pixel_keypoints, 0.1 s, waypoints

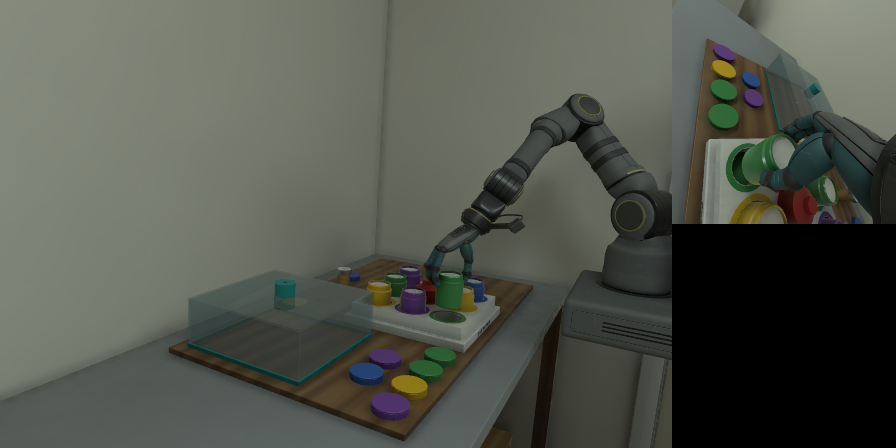R 229 113 1024, -4 98 19, -98 1 -22, 46, tips 13 9 104, 19 68 106, 3 68 106. Base. Camera 420, 4 -98 -18

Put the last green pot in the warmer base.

R617504499624591497600592500t501521497i499487498m501491498 B500500500
